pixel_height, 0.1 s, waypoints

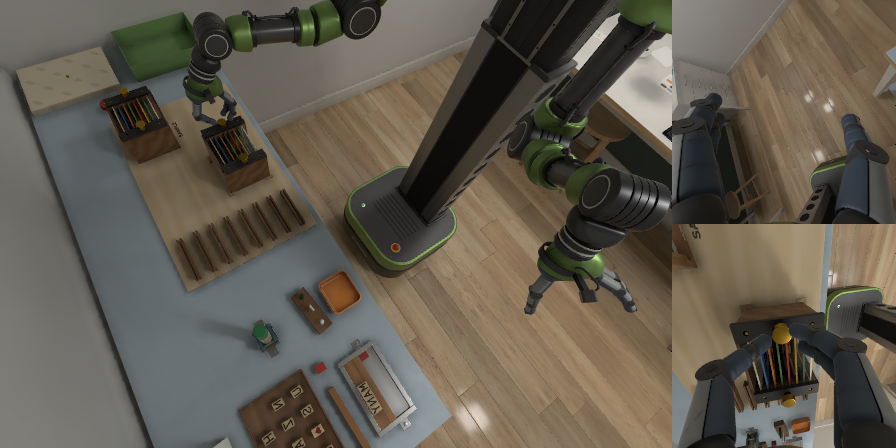R -256 750 656, 12 99 7, 83 -14 54, 24, tips 0 -22 145, 12 14 144, -12 23 147. L 494 568 117, 53 71 -46, -81 59 0, 126, tips 0 75 145, 12 -74 147, -12 -74 147. Base. Camera 917, 9 91 41, 100 -9 0

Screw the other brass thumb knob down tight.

R223108194493499516550t500472501i500534502m500525500 L575303349500501500500 B500499499
